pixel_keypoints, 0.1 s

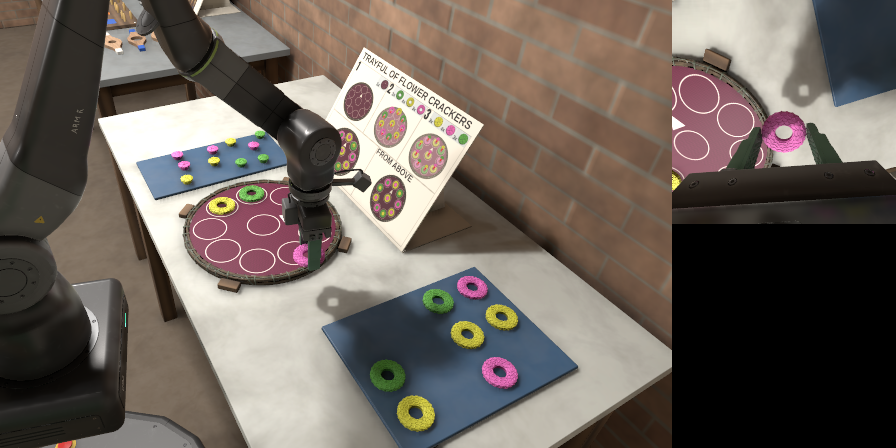R -47 48 948, -4 77 63, 26 62 -74, 57. Base. Camera 739, 4 -77 -63

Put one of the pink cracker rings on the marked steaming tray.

R447440529444501524452539530 B500500500
